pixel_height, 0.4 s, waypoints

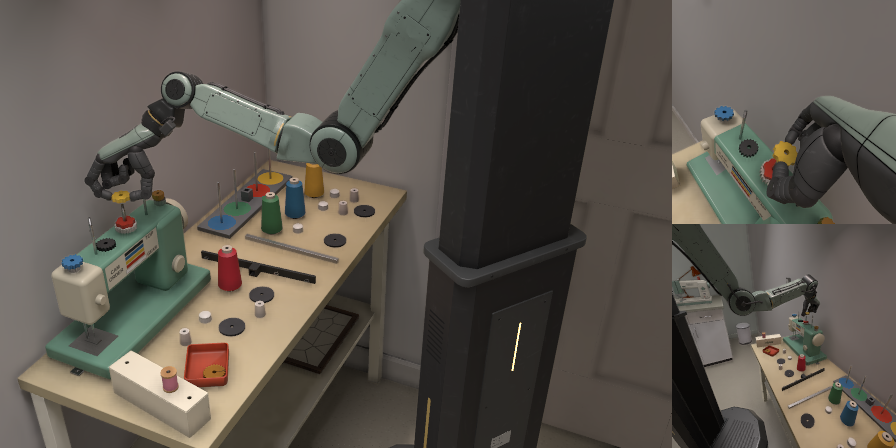R -436 810 1365, -5 97 -25, -100 -5 1, 19, tips 22 30 129, 23 82 130, 8 54 76, -14 52 67. Base. Camera 1102, 0 54 84, 100 0 0

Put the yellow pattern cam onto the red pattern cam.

R121202288501501500485t501509497i501492497m500500500r500500500 B500500500
